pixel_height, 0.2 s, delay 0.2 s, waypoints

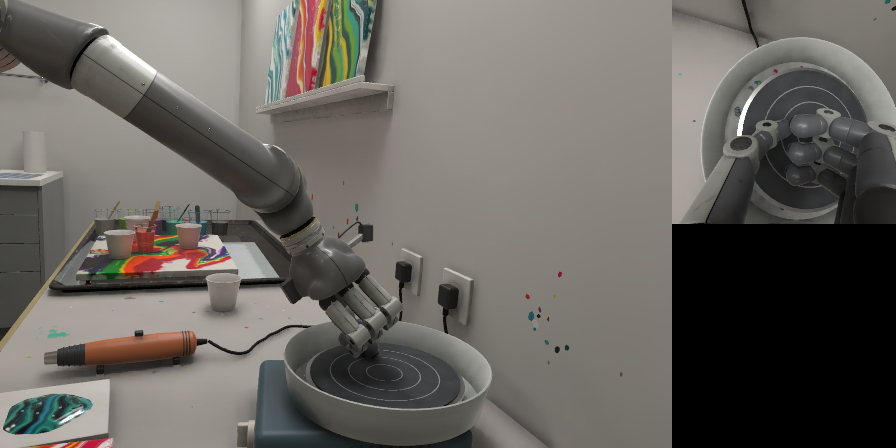R 64 283 680, 54 83 9, 43 -19 -88, 0, tips 0 -1 176, 30 14 132, 0 15 132, -30 14 132. Camera 391, 1 16 99, 100 -6 0

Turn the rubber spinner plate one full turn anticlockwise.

R346355103500501501500t500497501i500500500m500500500r500500500
